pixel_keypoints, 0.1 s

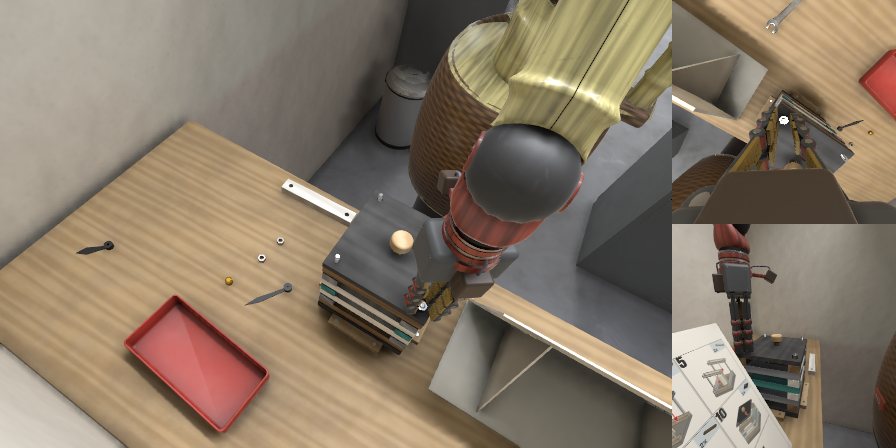R 122 108 542, -9 54 84, -99 4 -13, 20. Base. Camera 695, 8 -55 -83

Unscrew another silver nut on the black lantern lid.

R615557499600624488574606510 B500500500
